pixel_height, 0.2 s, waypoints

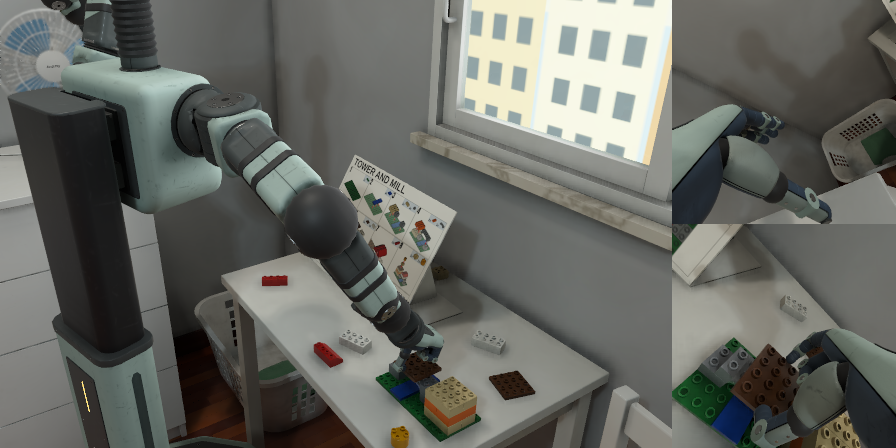R 142 728 909, -7 99 12, 85 0 53, 36, tips 13 6 95, 13 73 96, 5 38 53, -8 36 47. L -509 325 1512, 0 100 0, -67 0 -75, 81, tips 13 10 103, 18 -89 104, 3 -90 105, -11 -90 102. Base. Camera 792, -1 43 90, 100 1 0

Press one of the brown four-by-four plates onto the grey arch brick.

R415364058500499499485t499514498i501486497m500500500r500500500 L132080466 B500500500
